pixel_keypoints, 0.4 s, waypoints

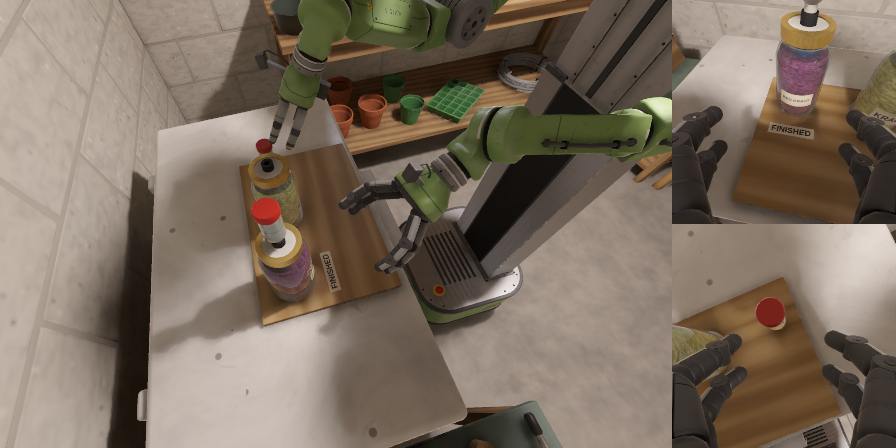R -110 -214 663, -39 49 78, 10 -82 56, 76, tips 18 -46 146, 18 46 147, -18 46 147, -18 -46 146. L 55 18 520, -75 60 29, -42 -77 48, 115, tips 18 65 146, 18 -65 147, -18 -66 147, -18 65 147. Base. Camera 586, -3 -53 -85

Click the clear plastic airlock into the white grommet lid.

R488335640451405565446360561t500500500i500501500m500501500r500499500 L588447503513471500549559505t500500500i500500500m500499500r500500500 B500500500
